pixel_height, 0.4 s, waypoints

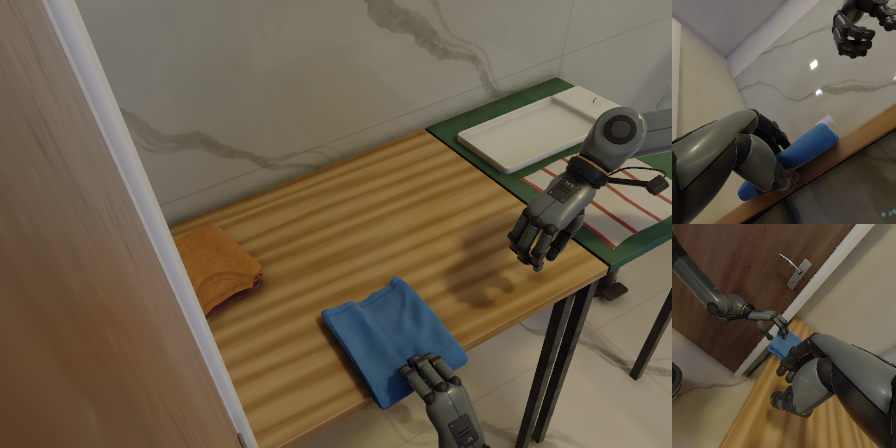R 280 651 615, -13 99 -7, -85 -15 -50, 23, tips 17 27 124, 25 66 125, 6 66 125, -14 67 121. L 68 751 469, -44 35 83, 18 94 -30, 30, tips 17 -23 124, 26 -70 125, 6 -70 125, -15 -69 121. Base. Camera 766, -6 66 75, 100 10 0

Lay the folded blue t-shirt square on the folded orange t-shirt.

R542256115t500500500i500500500m500500500r500500500 L423374016500500500485t500491500i500508500m500508500r501510500 B500500500
